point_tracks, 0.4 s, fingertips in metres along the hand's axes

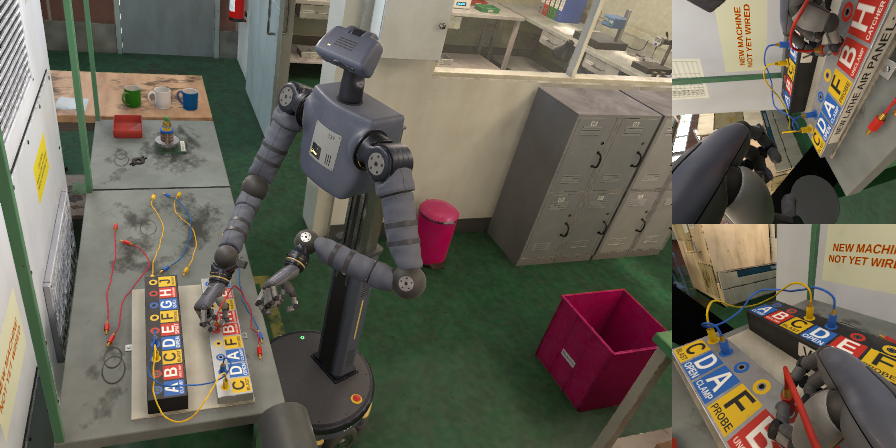R -343 309 1619, 27 96 4, -69 22 -69, 0, tips 20 37 104, 19 57 108, 6 46 62, -11 43 56, -22 42 51. L -155 251 1536, 15 96 -22, 93 -7 35, 23, tips 17 -21 107, 17 -73 107, 6 -43 74, -10 -40 66, -21 -39 60. Base. Camera 1237, 14 -82 -55
0: (205.4, 289.7, 1.614)
1: (219.7, 328.1, 1.626)
2: (213.9, 330.6, 1.612)
3 thumb: (0.020, 0.037, 0.104)
4 index: (0.019, 0.057, 0.108)
5 middle: (0.006, 0.046, 0.062)
6 ring: (-0.011, 0.043, 0.056)
7 little: (-0.022, 0.042, 0.051)
10: (273.0, 271.2, 1.563)
11: (286.1, 313.0, 1.544)
12: (271.1, 315.0, 1.529)
13 thumb: (0.017, -0.021, 0.107)
14 index: (0.017, -0.073, 0.107)
15 middle: (0.006, -0.043, 0.074)
16 ring: (-0.010, -0.040, 0.066)
17 little: (-0.021, -0.039, 0.060)
base: (0.000, 0.000, 0.000)

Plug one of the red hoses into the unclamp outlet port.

0: (204.4, 288.3, 1.617)
1: (218.5, 326.6, 1.631)
2: (212.6, 329.1, 1.616)
3 thumb: (0.020, 0.035, 0.104)
4 index: (0.020, 0.058, 0.108)
6 ring: (-0.011, 0.043, 0.055)
10: (272.1, 271.0, 1.563)
11: (285.3, 312.8, 1.544)
12: (270.3, 314.7, 1.529)
13 thumb: (0.017, -0.020, 0.106)
base: (0.000, 0.000, -0.001)
